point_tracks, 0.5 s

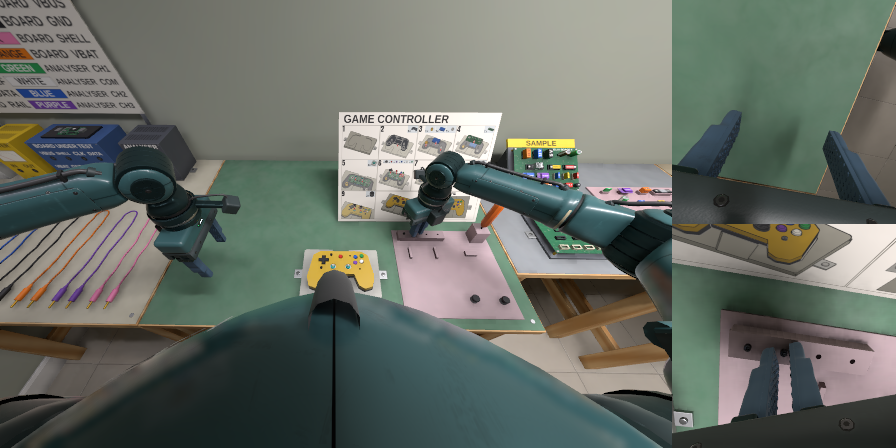R 226 19 626, 1 62 78, 93 -29 23, 12. L -258 63 470, 0 62 79, -1 79 -62, 74. Base. Head 0 52. Camera 535, 0 -62 -78
0: (429.9, 199.3, 0.532)
1: (411.0, 231.3, 0.622)
2: (420.6, 227.9, 0.629)
10: (181.0, 216.2, 0.375)
11: (203.5, 273.7, 0.441)
12: (219.4, 234.5, 0.499)
base: (0.000, 0.000, 0.000)
head: (-0.006, 0.900)

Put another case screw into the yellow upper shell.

0: (429.2, 200.9, 0.536)
1: (411.3, 232.1, 0.627)
2: (419.4, 229.3, 0.633)
10: (181.0, 216.1, 0.375)
11: (203.5, 273.8, 0.440)
12: (219.4, 234.5, 0.499)
